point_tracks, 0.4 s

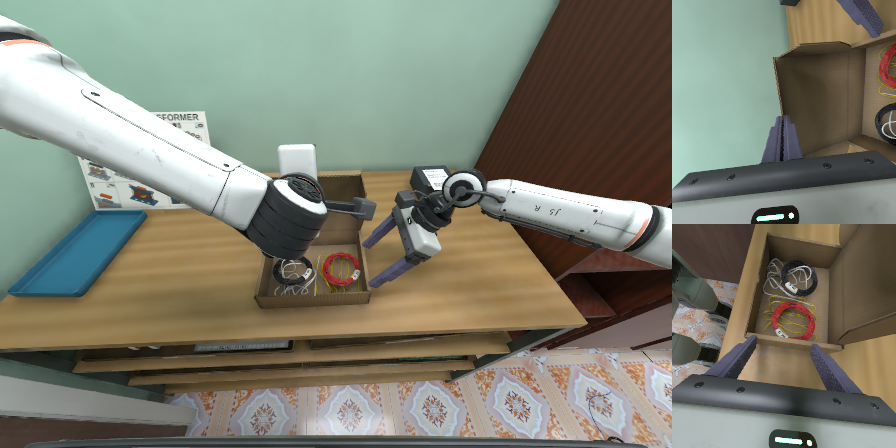R 87 92 543, -52 60 61, -5 -73 68, 100. L -56 -98 456, -4 -36 93, 2 93 37, 2. Base. Head 0 47. Camera 531, 0 -68 -73
0: (406.1, 232.5, 0.469)
1: (375.1, 283.7, 0.502)
2: (367.3, 241.5, 0.583)
10: (301.8, 187.7, 0.345)
11: (308.1, 180.3, 0.460)
12: (307.4, 169.4, 0.452)
base: (0.000, 0.000, 0.000)
head: (0.001, 0.821)

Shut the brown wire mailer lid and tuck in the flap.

0: (404.5, 235.6, 0.476)
1: (374.8, 286.1, 0.509)
2: (367.2, 244.1, 0.591)
10: (298.9, 170.9, 0.322)
11: (306.8, 180.3, 0.442)
12: (306.3, 169.9, 0.439)
head: (0.002, 0.819)
